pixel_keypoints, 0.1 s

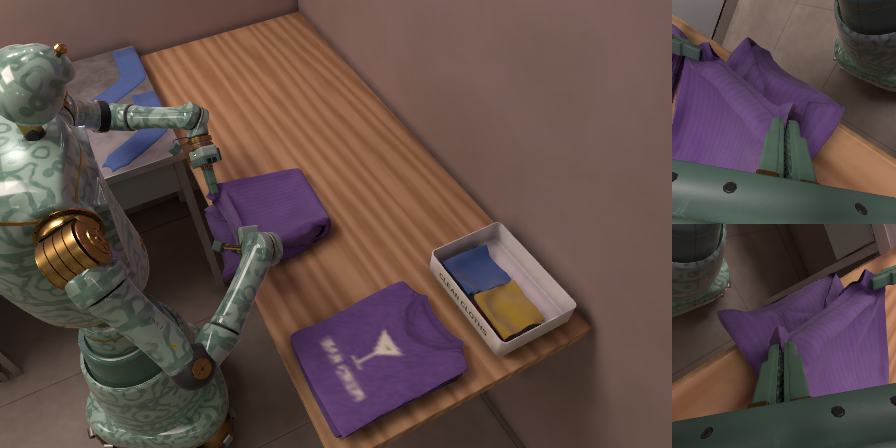R -246 64 1401, -39 4 92, -14 -99 -2, 3. L -350 -97 1540, 25 96 11, -52 4 85, 3. Base. Camera 1984, -3 -64 -77

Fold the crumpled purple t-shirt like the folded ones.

R414541505404547504403538504 L365392504374453503376452508
